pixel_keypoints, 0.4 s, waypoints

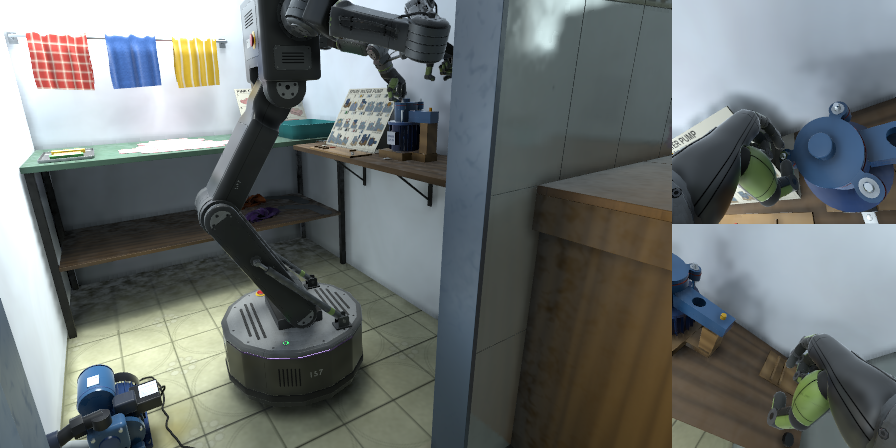R 322 -440 1258, 4 95 32, 87 -19 46, 23, tips 17 21 106, 17 73 107, 6 44 74, -10 40 66, -21 39 60. L 241 -480 1604, 3 95 32, -68 25 -69, 8, tips 19 -30 106, 18 -64 107, 6 -44 67, -10 -41 59, -22 -40 54. Base. Camera 1027, -3 -95 -32

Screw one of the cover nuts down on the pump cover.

R603225499596288498608288501t500500500i500501500m500500500r500500500l500500500 L560270497559319499558318497t499499500i500501500m500500508r500501507l501501506 B500500500
